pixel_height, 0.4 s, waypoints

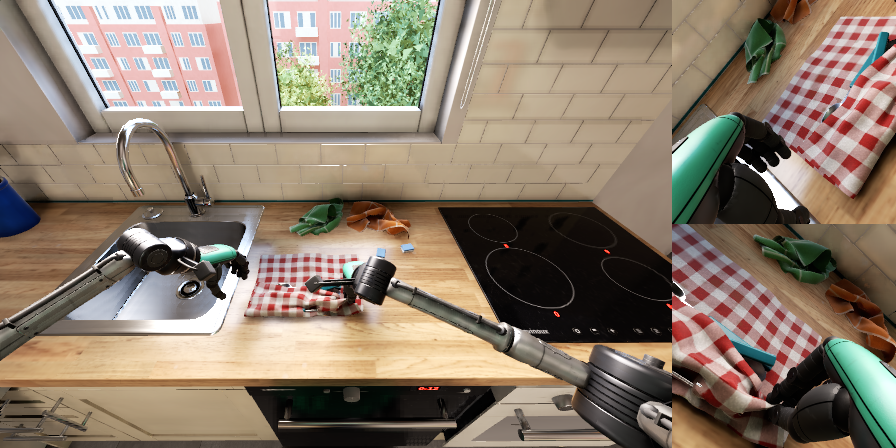R 34 533 367, -4 100 0, -9 0 100, 0, tips 15 39 125, 23 49 125, 5 50 125, -13 47 121, -28 49 110. L -243 488 370, 4 100 -4, -43 -2 -90, 50, tips 15 -14 124, 21 -79 126, 4 -80 125, -12 -80 122, -28 -82 110. Base. Head 0 39. Camera 714, 0 64 77, 100 0 0

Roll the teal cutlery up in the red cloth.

R350293206500500500501t502519493i497489496m500495498r500500500l500500500 L231283225500500500501t500501500i500500500m500500500r500500500l500500500 E501500
